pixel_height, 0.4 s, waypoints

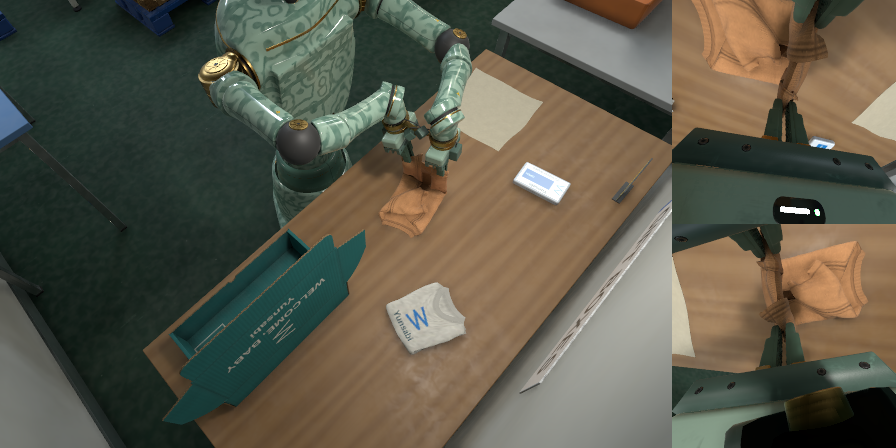R 117 996 755, 27 96 -10, -50 5 -86, 7. L 204 994 702, 10 99 -1, 52 -4 86, 7. Base. Camera 1128, -8 87 48, 100 9 0

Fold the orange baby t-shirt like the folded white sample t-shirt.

R401169111500500500499 L434182114500500500500 B500500500
